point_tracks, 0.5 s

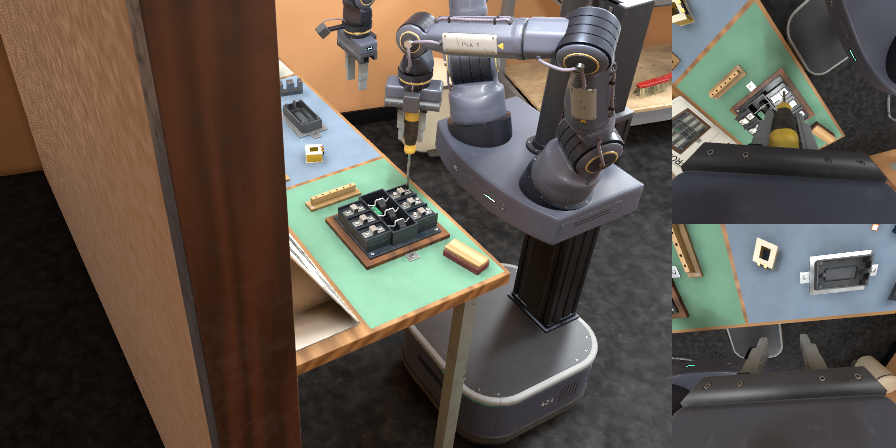R 49 -348 1796, 1 77 64, -48 -56 67, 45. L 156 -188 1550, 0 77 64, 98 14 -17, 29. Base. Camera 1915, 0 -77 -64
0: (356.0, 32.5, 1.719)
1: (362.3, 84.7, 1.774)
2: (348.7, 73.1, 1.818)
10: (413.6, 81.8, 1.473)
11: (421.6, 134.3, 1.546)
12: (398.3, 131.6, 1.554)
base: (0.000, 0.000, 0.000)

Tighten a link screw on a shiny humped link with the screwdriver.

0: (356.0, 32.5, 1.719)
1: (362.3, 84.6, 1.774)
2: (348.7, 73.0, 1.818)
10: (413.2, 81.2, 1.473)
11: (412.3, 134.7, 1.543)
12: (407.0, 130.0, 1.556)
